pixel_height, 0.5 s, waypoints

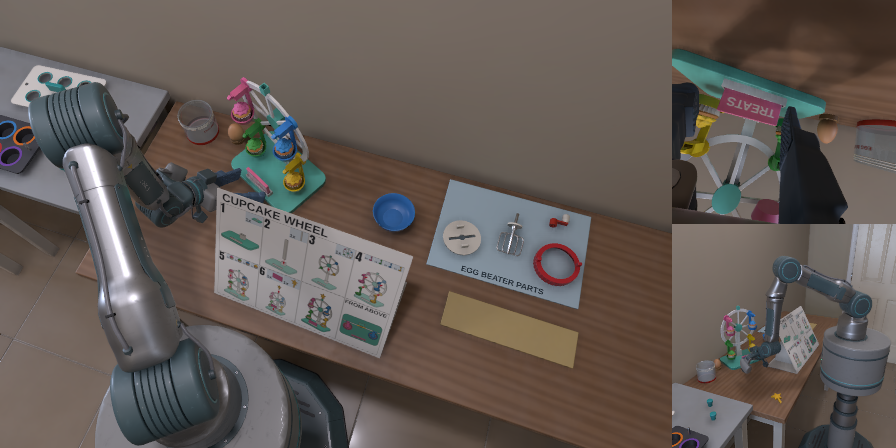R -286 1109 669, 52 58 63, -77 0 63, 90. Base. Camera 1161, -3 90 43, 100 3 0

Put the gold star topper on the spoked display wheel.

R191203060476508559472 B500500500
